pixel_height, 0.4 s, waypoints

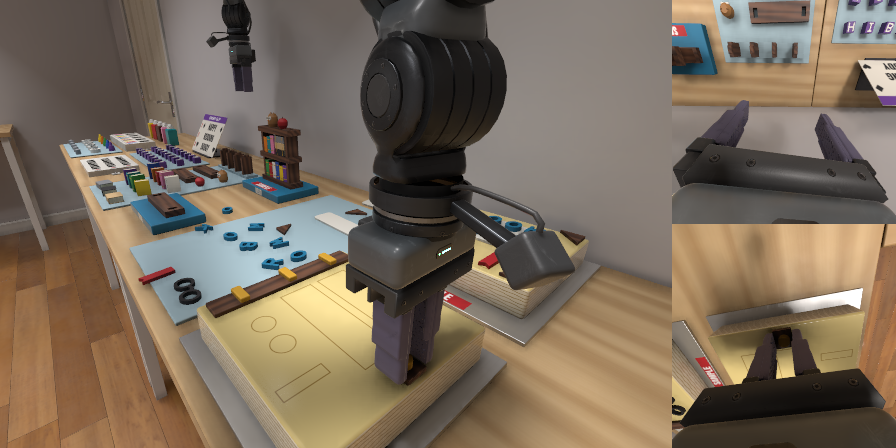R 57 217 229, 0 100 0, -76 0 -65, 25. L -307 20 1225, 0 100 0, -50 0 87, 94. Base. Camera 287, 0 39 92, 100 1 0

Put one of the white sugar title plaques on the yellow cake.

R404325089500499500500 B500500500
